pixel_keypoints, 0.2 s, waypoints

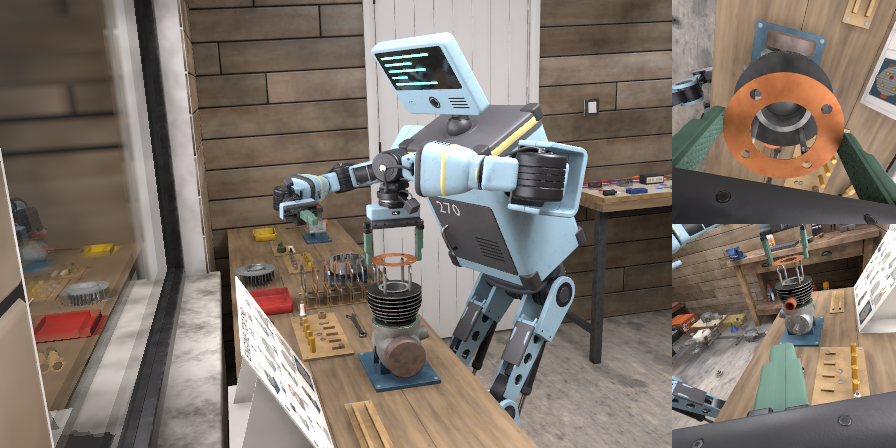R -66 -10 1804, 49 34 -80, -87 16 -46, 0. L 131 74 1390, 4 97 23, -98 8 -17, 103. Base. Camera 672, -6 -97 -23

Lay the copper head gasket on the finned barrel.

R459474500481493501473494499 L556474501532554502581548500 B500500500
